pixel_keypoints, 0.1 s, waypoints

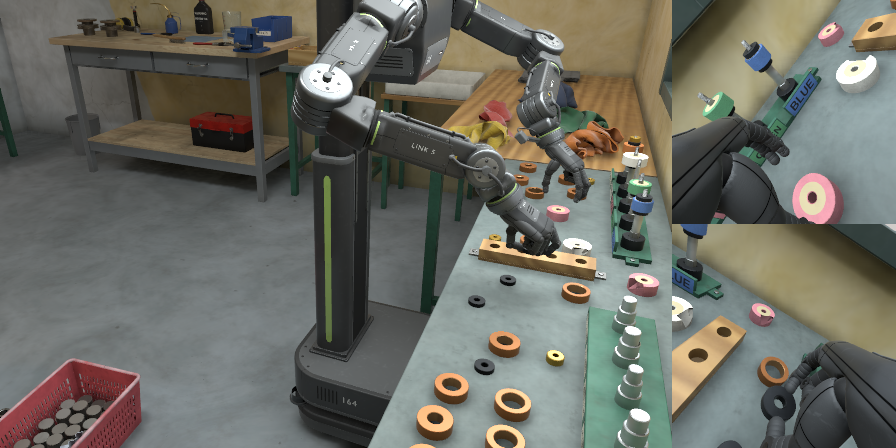R 354 54 1010, 9 80 59, 89 20 -40, 14, tips 14 20 91, 14 57 92, 5 38 53, -8 36 48, -18 35 43. L 528 -72 1297, 0 90 43, -73 -30 62, 63, tips 13 -1 104, 20 -77 105, 5 -77 105, -8 -33 55, -18 -33 50. Base. Camera 563, 0 -90 -43

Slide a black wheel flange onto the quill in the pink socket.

R736412564721490557732493563t500504498i501495498m500500499r500499501l500501500 L732379501704446502742460499t500500500i500500500m500500500r500500499l500500499 B500500500
